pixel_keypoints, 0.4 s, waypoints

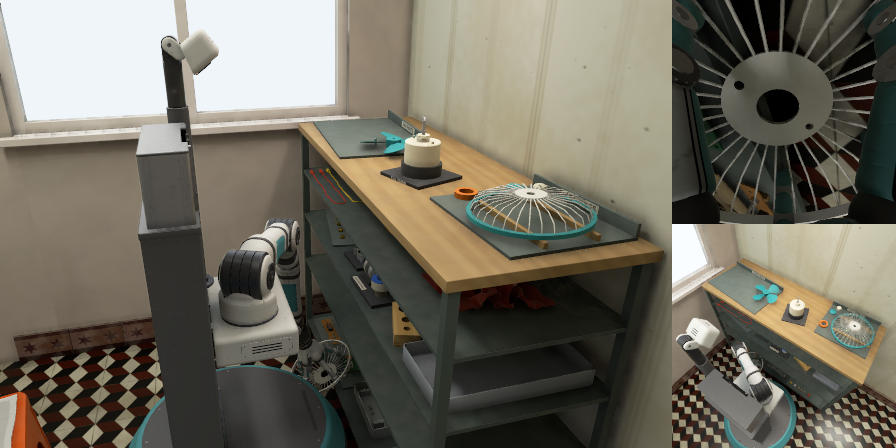R -50 553 2037, 41 78 48, -59 -18 79, 158, tips 0 -93 144, 88 -27 145, 51 69 146, -52 71 146, -87 -27 146. Base. Camera 1359, 0 -92 -40

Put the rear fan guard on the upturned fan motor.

R472685500498730506475707494t500518502i480506502m488486500r511486501l520505501 B500500500
